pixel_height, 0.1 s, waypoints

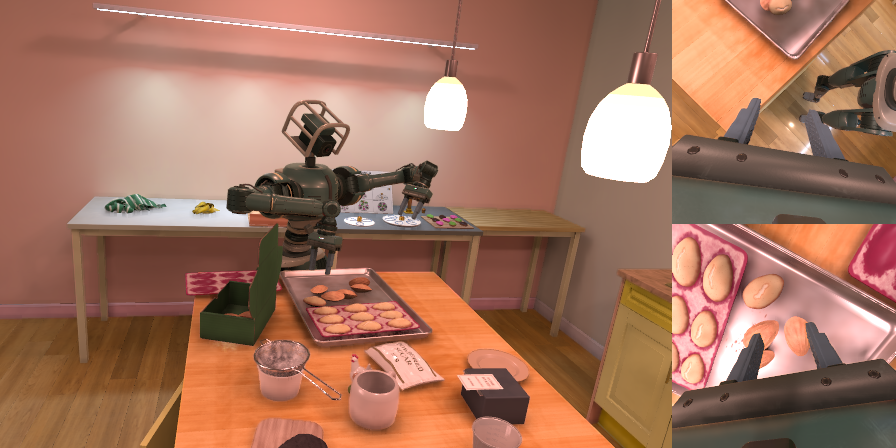R -3 624 1602, -9 97 -22, -84 4 54, 54. L 332 501 1970, -38 84 -40, -72 0 69, 58. Base. Camera 730, 2 28 96, 100 -8 0

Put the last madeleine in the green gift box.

R320273077506496502500 L406213229500500500501 B500500500
